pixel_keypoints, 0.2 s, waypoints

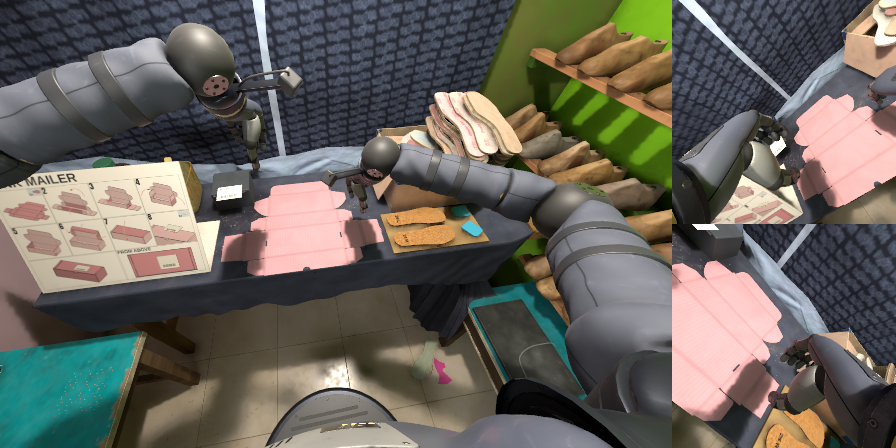R 60 -61 680, 12 66 74, -32 -68 66, 52, tips 15 16 124, 21 82 125, 4 84 125, -12 86 122, -27 87 109. L -161 -143 516, -5 66 75, 7 75 -66, 53, tips 15 -16 124, 21 -82 125, 4 -85 125, -12 -86 122, -27 -87 109. Base. Head -10 50. Camera 1375, 0 -64 -77

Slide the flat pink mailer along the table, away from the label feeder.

R519417546528484537517457543t500493500i500503500m500501500r500499500l500500500 L400355606409449585416416586t500507500i500498500m500501500r500501500l500500500
